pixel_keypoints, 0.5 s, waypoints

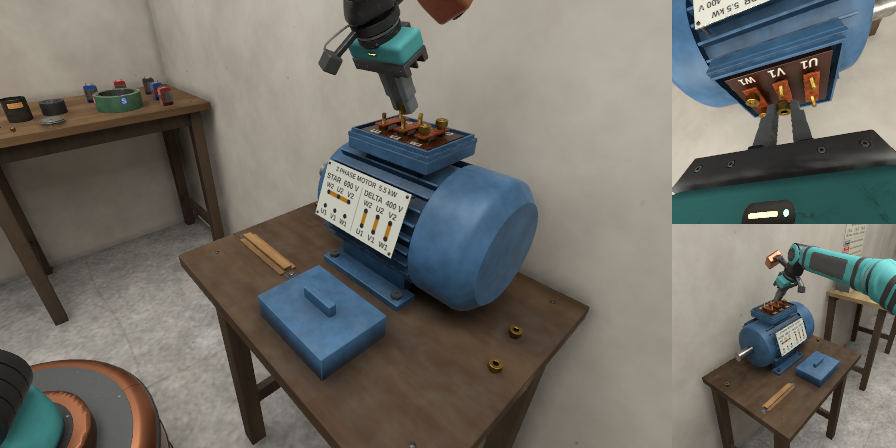R 112 -200 622, 41 57 71, -61 -40 68, 18. Base. Camera 489, -1 -86 -52

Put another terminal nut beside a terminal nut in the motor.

R542234513570333523561329502 B500500500
